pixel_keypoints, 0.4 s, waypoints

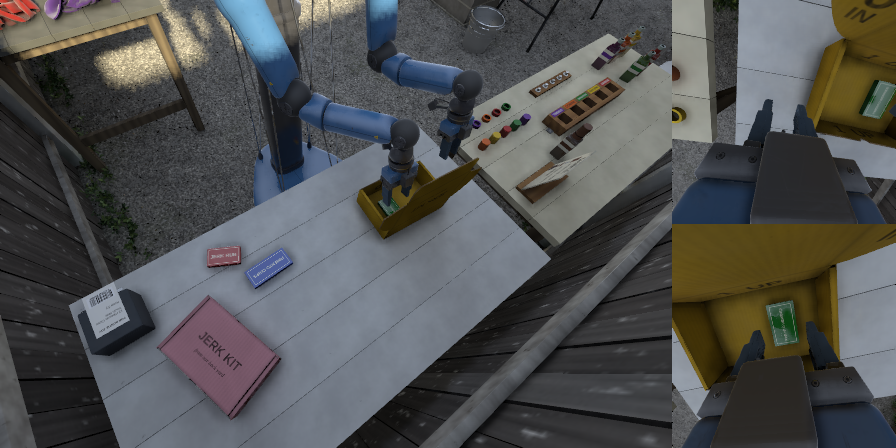R 184 -85 946, 6 63 78, -86 43 -28, 61. L 363 -233 996, 6 60 79, -82 48 -30, 32. Base. Camera 893, 8 -43 -90

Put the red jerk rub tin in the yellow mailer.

R542412453554455456519466456 L627337510611390509622381509 B500500500
